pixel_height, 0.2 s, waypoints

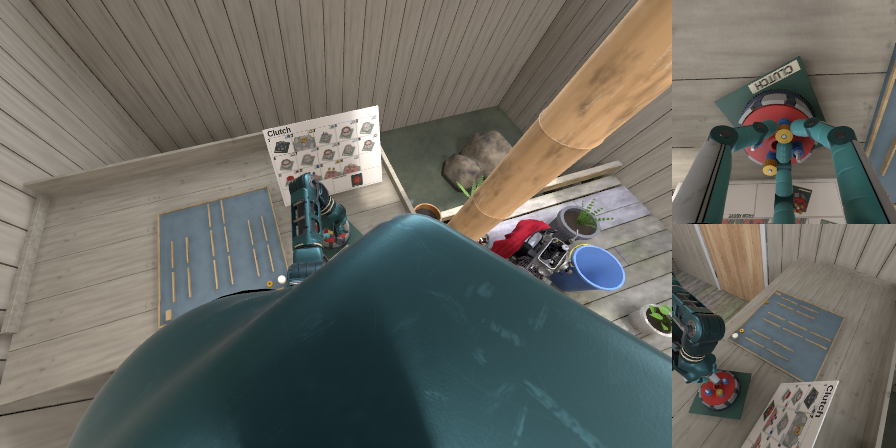R -17 791 377, 0 100 0, -97 0 25, 20, tips 0 -18 152, 16 9 151, -16 9 152. Base. Head -53 63. Camera 885, 0 89 46, 100 0 0

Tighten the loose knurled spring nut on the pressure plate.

R330230095500451500501t500499500i500501500m500501500 B500500500 E501500
